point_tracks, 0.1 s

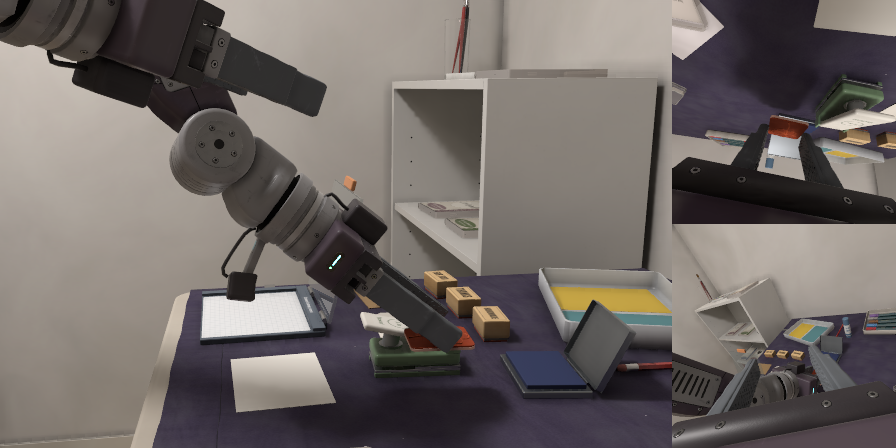R -49 -102 493, 63 15 77, 71 31 -64, 69. L 96 94 636, 78 59 22, -8 -25 97, 44. Camera 297, -1 -98 -20
0: (127.0, 22.5, 0.401)
1: (231.6, 73.8, 0.521)
2: (309.8, 95.4, 0.464)
10: (337.6, 248.1, 0.610)
11: (429.1, 309.5, 0.667)
12: (444.4, 335.8, 0.605)

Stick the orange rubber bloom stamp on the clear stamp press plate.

0: (127.3, 23.9, 0.401)
1: (247.9, 79.4, 0.509)
2: (290.7, 91.3, 0.477)
10: (325.9, 224.7, 0.619)
11: (425.4, 285.6, 0.664)
12: (424.4, 316.0, 0.616)
